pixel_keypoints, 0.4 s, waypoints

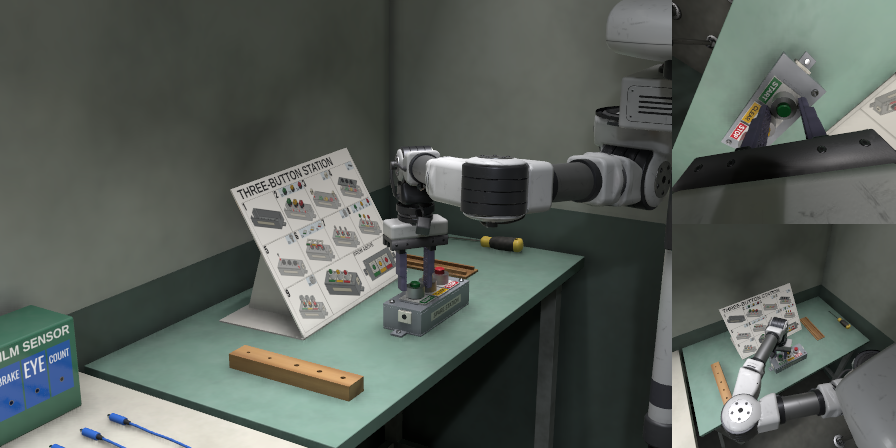R 147 108 1751, 2 96 28, -95 10 -29, 40. Camera 675, -1 -96 -28

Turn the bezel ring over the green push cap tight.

R578489499586576507569589491
